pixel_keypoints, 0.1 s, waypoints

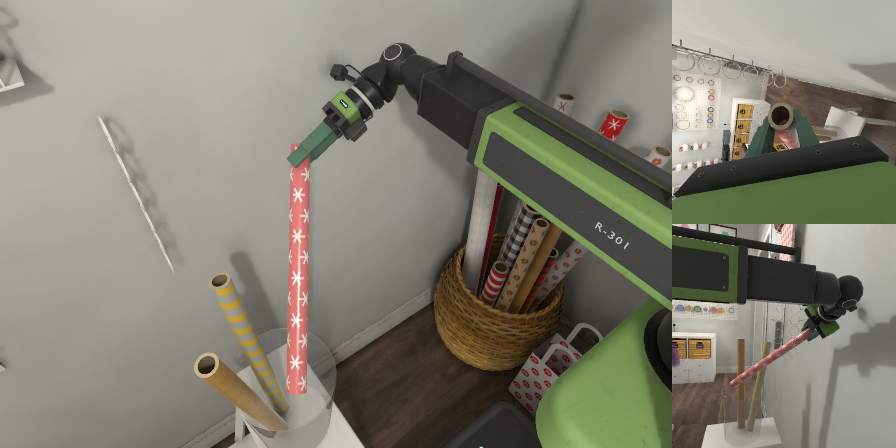R -71 -118 848, -73 68 10, 17 4 98, 32. Camera 1719, -2 -67 -74

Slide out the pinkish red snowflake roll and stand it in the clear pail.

R505337487456403495458405459
